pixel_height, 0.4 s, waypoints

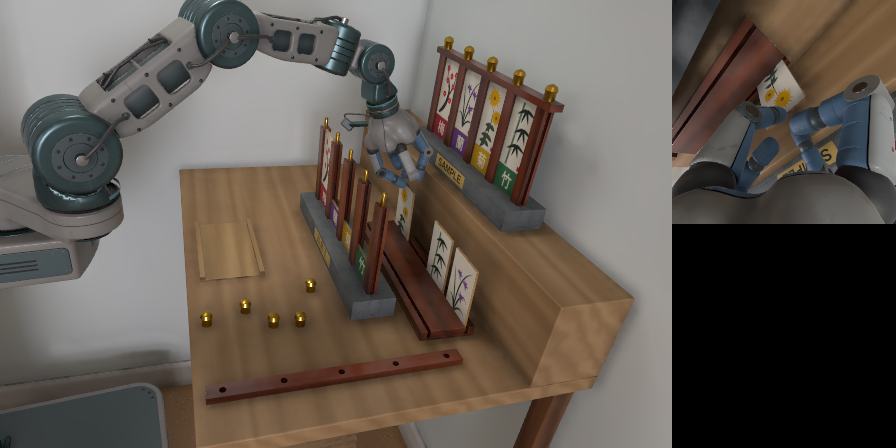R 185 449 976, 40 91 10, 88 -41 22, 15, tips 0 -8 157, 21 0 125, 0 26 158, -21 0 125. Base. Camera 595, 5 50 86, 100 -9 0

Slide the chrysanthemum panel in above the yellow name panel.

R402192114500500500501t500500500i500500500m500500500r500500500 B500500500
